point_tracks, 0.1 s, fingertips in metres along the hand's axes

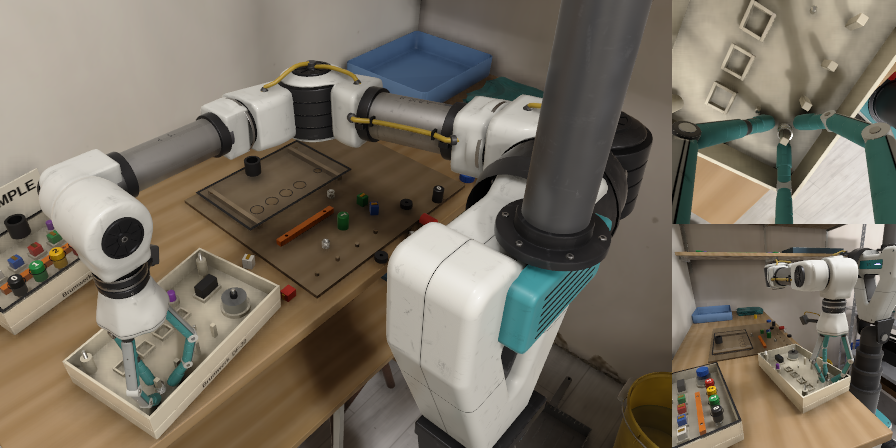R -245 222 790, 0 77 64, 85 34 -40, 22, tips 0 -17 199, 15 9 199, -15 9 199. Base. Camera 711, 0 -77 -64
0: (139.0, 327.1, 0.713)
1: (146.9, 376.6, 0.798)
2: (169.0, 390.5, 0.781)
3 thumb: (0.000, -0.017, 0.199)
4 index: (0.015, 0.009, 0.199)
5 middle: (-0.015, 0.009, 0.199)
base: (0.000, 0.000, 0.000)

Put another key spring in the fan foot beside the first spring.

0: (138.9, 327.0, 0.713)
1: (146.0, 376.1, 0.799)
2: (169.8, 391.0, 0.781)
3 thumb: (0.000, -0.019, 0.199)
4 index: (0.016, 0.009, 0.199)
5 middle: (-0.017, 0.010, 0.199)
